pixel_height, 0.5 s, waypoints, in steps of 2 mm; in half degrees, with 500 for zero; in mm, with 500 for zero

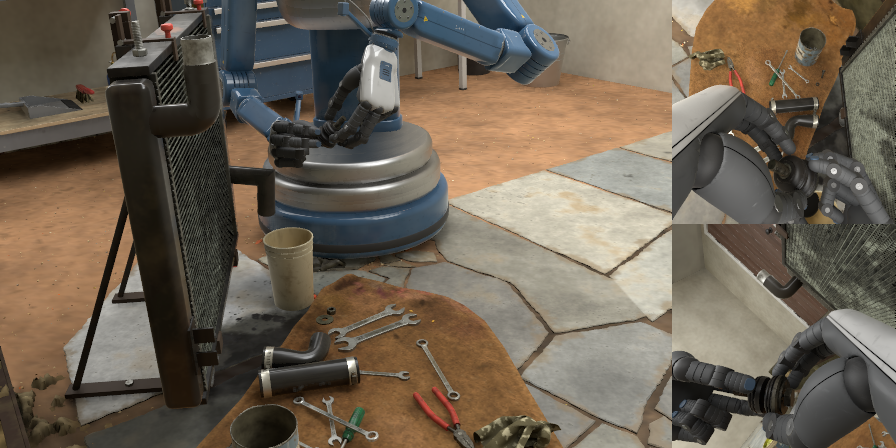R -55 454 1518, 75 -7 -66, -65 -26 -71, 43, tips 20 34 176, 34 99 177, 8 98 177, -14 61 79, -31 59 72. L -26 425 1502, -63 72 28, -26 -54 80, 48, tips 21 -31 176, 34 -101 178, 8 -101 178, -14 -61 80, -31 -59 73. Camera 942, -2 40 91, 100 6 0

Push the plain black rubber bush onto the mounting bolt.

R323136244500500500486t506540487i497477493m501480493r500500499l501500501 L335125259499499501507t500504500i500496500m500495500r500503511l500503509
